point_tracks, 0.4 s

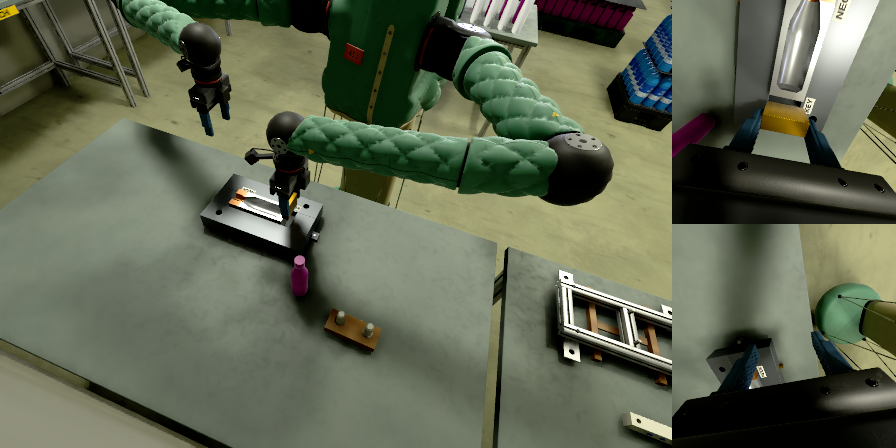R -323 -275 927, -9 61 79, 34 -72 60, 71. L -113 -55 847, -9 60 79, 35 -73 59, 54. Base. Camera 763, 9 -61 -79
0: (207.7, 80.7, 0.833)
1: (207.3, 131.4, 0.900)
2: (225.7, 113.3, 0.954)
10: (288.5, 165.6, 0.752)
11: (295.7, 191.1, 0.869)
12: (283.1, 211.5, 0.825)
base: (0.000, 0.000, 0.000)

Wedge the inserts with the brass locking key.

0: (208.1, 80.6, 0.832)
1: (207.6, 131.3, 0.899)
2: (226.0, 113.2, 0.954)
10: (287.6, 167.6, 0.759)
11: (294.0, 194.0, 0.873)
12: (283.2, 211.5, 0.835)
